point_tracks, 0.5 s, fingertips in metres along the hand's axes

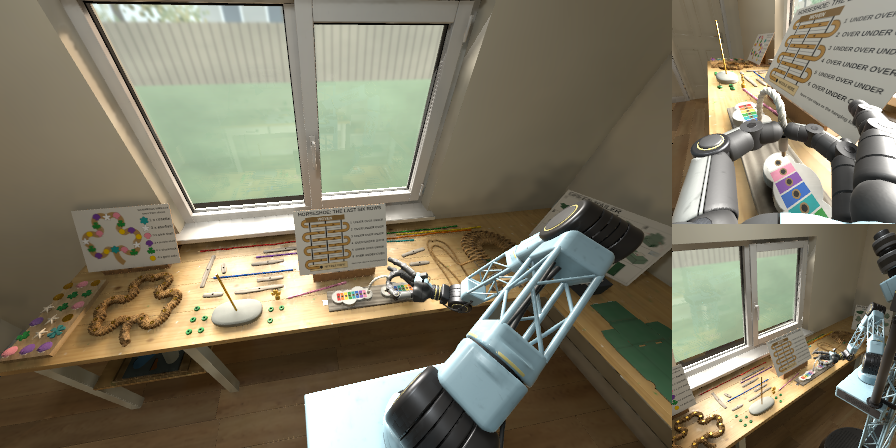R 221 242 960, -92 -16 36, 38 -60 70, 1, tips 0 -14 159, 30 93 177, 0 10 162, -30 93 177. Base. Camera 906, 0 -76 -65
0: (416.0, 286.8, 0.917)
1: (386.0, 281.5, 0.952)
2: (387.1, 277.6, 0.967)
3 thumb: (0.000, -0.014, 0.159)
4 index: (0.030, 0.093, 0.177)
5 middle: (0.000, 0.010, 0.162)
6 ring: (-0.030, 0.093, 0.177)
base: (0.000, 0.000, 0.000)

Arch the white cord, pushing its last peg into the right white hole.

0: (414.9, 290.7, 0.922)
1: (385.2, 285.1, 0.956)
2: (386.1, 281.4, 0.971)
3 thumb: (0.000, -0.003, 0.152)
4 index: (0.030, 0.094, 0.176)
5 middle: (0.000, -0.009, 0.149)
6 ring: (-0.030, 0.094, 0.176)
